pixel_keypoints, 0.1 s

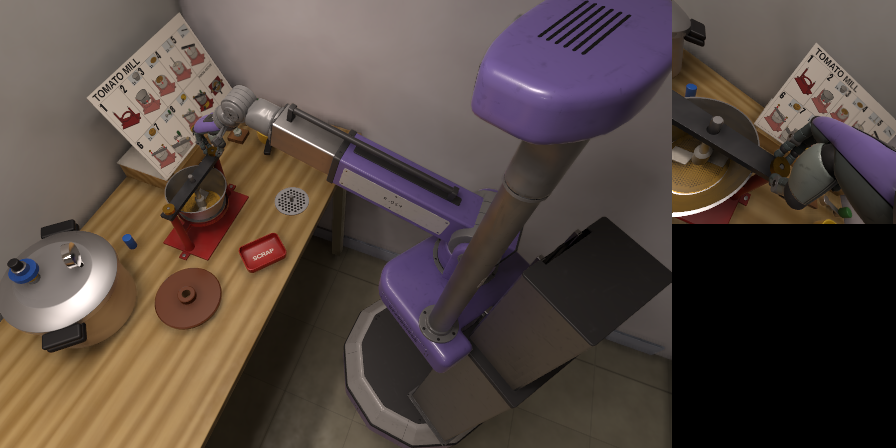R -338 -201 1158, -5 54 84, -89 -40 20, 20, tips 15 30 122, 25 65 123, 5 66 123, -8 28 65, -17 31 56. Base. Camera 1069, 2 -54 -84

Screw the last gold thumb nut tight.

R367340499380392500373385499t504534483i497482494m500480491r500500499l500500501 B500500500
